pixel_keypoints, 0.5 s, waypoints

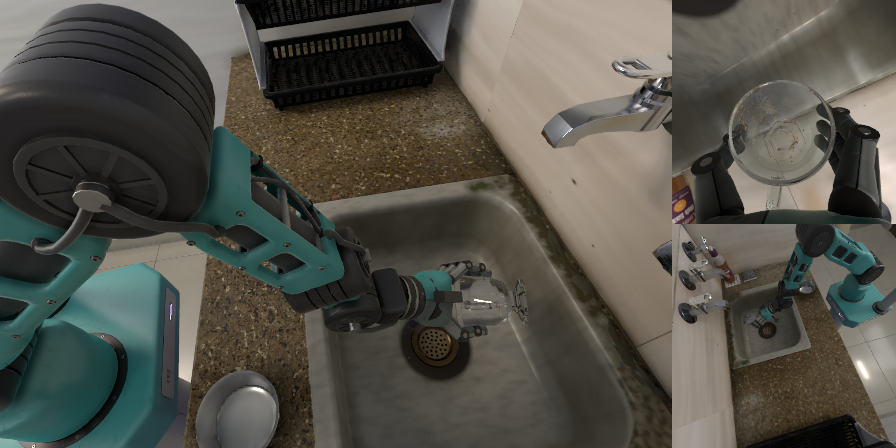R 219 118 510, 90 12 42, 1 -96 26, 69, tips 0 -44 122, 19 40 123, 0 40 123, -19 38 123. Camera 1416, -8 -60 -79

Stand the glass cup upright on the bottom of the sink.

R579610511637650529641579494t500520499i500489500m500489500r500490500
